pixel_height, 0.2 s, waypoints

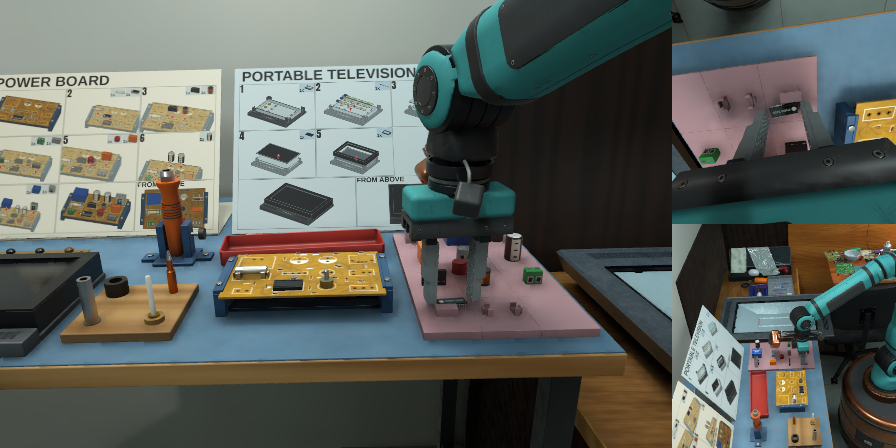R 126 263 518, 0 100 0, -99 0 -10, 40. Camera 283, -1 33 94, 100 2 0

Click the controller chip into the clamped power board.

R451291018
